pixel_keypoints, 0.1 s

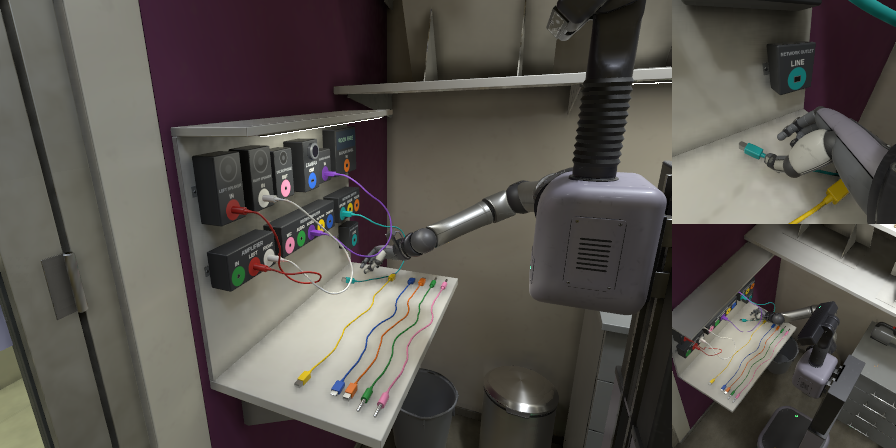R 87 132 1212, -72 69 5, -21 -28 94, 14, tips 12 21 104, 13 59 106, 5 36 63, -8 34 55. Base. Camera 534, -4 -95 -30

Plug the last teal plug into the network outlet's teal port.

R551528501523571504521567497t500500500i500501500m500500499r500500499 B500500500
